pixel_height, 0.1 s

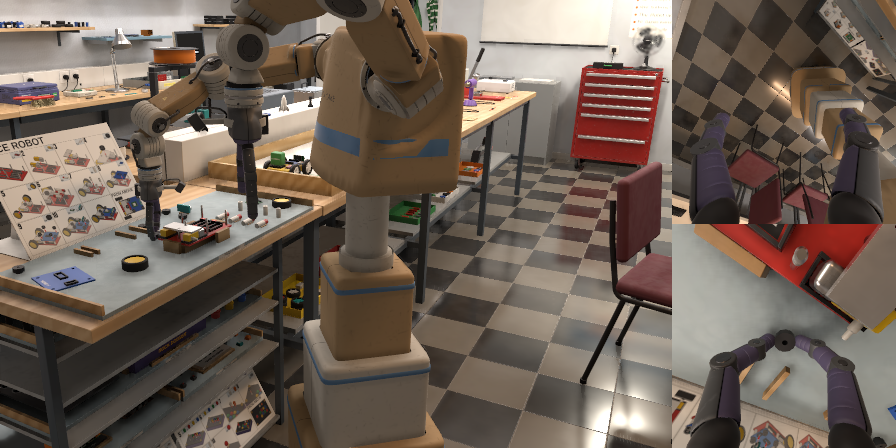R -469 562 1584, 0 100 0, 6 0 -100, 21, tips 0 -18 146, 0 20 147. L -140 289 995, 0 100 0, -24 0 97, 126, tips 0 75 146, 0 -74 147. Base. Camera 588, 0 32 95, 100 -2 0

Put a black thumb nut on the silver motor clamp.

R154232025500500500483t500508496i500485494 L246196299500500500500 B500500500
